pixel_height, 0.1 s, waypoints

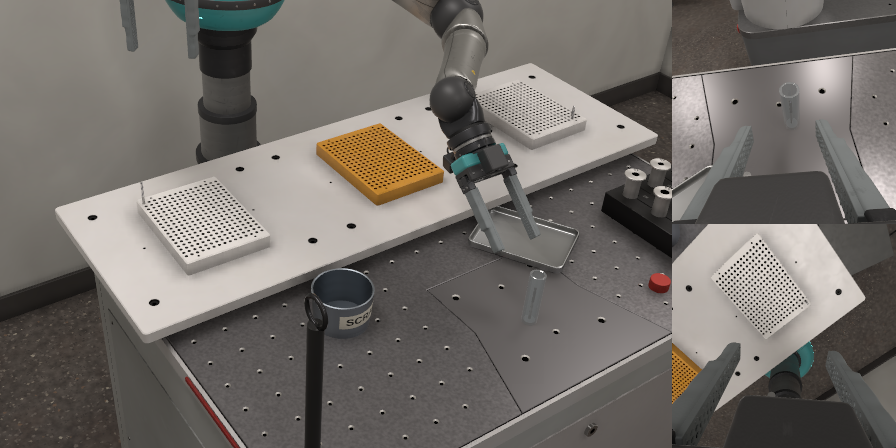R -230 587 1228, 0 100 0, -98 0 20, 80. L 291 817 1096, 41 64 -65, -85 1 -52, 58. Camera 885, 2 59 81, 100 -3 0

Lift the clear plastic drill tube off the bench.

R162044298 L517253049
